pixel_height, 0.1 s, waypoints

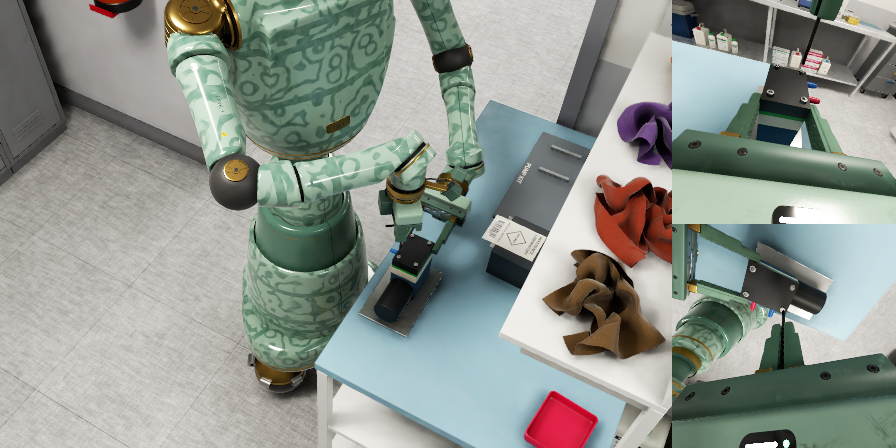R 134 1101 880, 1 100 1, 12 1 -99, 3. L 188 1194 935, -48 26 -84, -87 0 50, 56. Base. Camera 1296, 1 77 63, 100 -1 0

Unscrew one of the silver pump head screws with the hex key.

R400231197500534501497 L421240103499501500490 B500500500
